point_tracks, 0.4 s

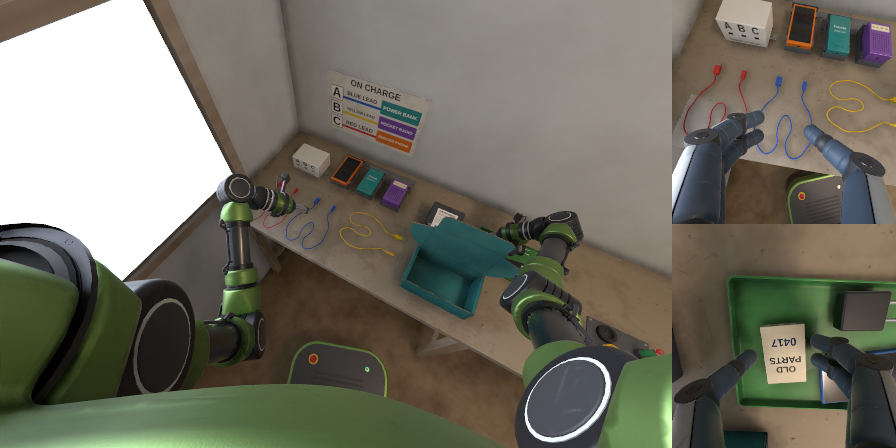R 589 84 929, 4 43 90, 92 33 -20, 58, tips 0 -38 145, 12 37 147, -12 37 147. L -133 -63 827, 24 -3 97, 91 35 -21, 43, tips 0 31 145, 12 -30 147, -12 -30 147. Base. Camera 874, 0 -52 -86
0: (514.0, 232.9, 0.821)
1: (483.5, 242.1, 0.937)
2: (505.6, 249.4, 0.921)
3: (0.000, -0.038, 0.145)
4: (0.012, 0.037, 0.147)
5: (-0.012, 0.037, 0.147)
10: (277.8, 201.7, 0.711)
11: (303.1, 207.0, 0.820)
12: (286.3, 200.5, 0.834)
13: (0.000, 0.031, 0.145)
14: (0.012, -0.030, 0.147)
15: (-0.012, -0.030, 0.147)
base: (0.000, 0.000, 0.000)

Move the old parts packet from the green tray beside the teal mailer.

0: (510.9, 235.4, 0.835)
1: (481.2, 244.2, 0.951)
2: (503.1, 251.4, 0.936)
3: (0.000, -0.039, 0.145)
10: (277.8, 201.8, 0.710)
11: (303.1, 207.0, 0.820)
12: (286.2, 200.5, 0.834)
